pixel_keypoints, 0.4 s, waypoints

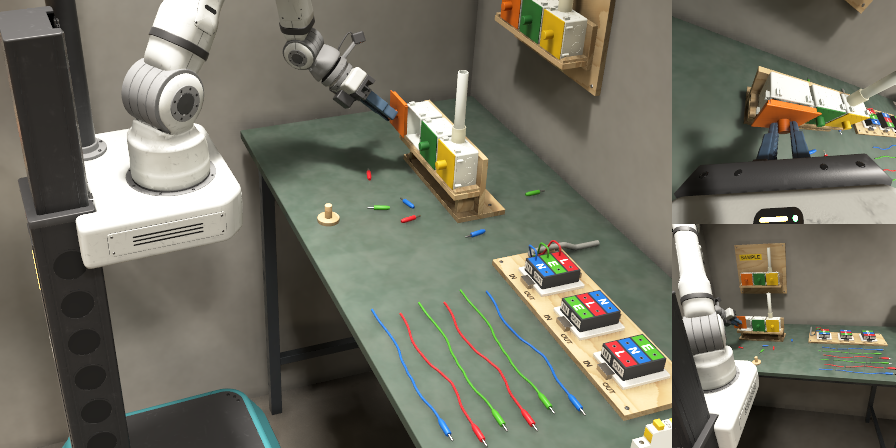R 109 -230 1998, 79 57 24, 28 2 -96, 16. Base. Camera 1015, 0 -84 -54

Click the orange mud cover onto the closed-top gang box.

R514302503557356499561355506 B500500500
